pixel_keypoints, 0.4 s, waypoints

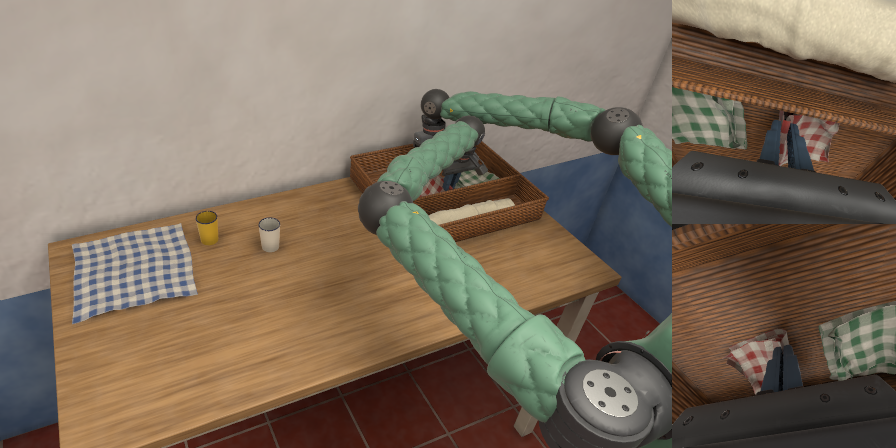R 301 -180 1757, 2 86 52, 92 -21 32, 2. L 344 -117 1683, -11 67 74, -92 21 -33, 11. Base. Camera 1019, 4 -78 -63

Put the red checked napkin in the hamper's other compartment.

R605368516598421515606418516 L631404517617448517623446515 B500500500
